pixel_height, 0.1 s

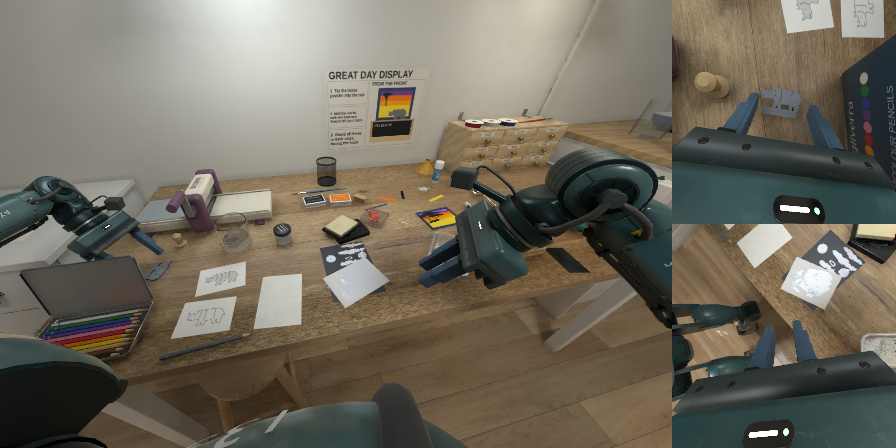R 148 280 237, -52 83 17, 31 0 95, 25. L -467 409 378, 51 86 -6, -10 -1 -99, 68. Base. Camera 447, 0 61 79, 100 0 0

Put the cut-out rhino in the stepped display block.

R427270167500500500500 L148265022500500501500 B500500500
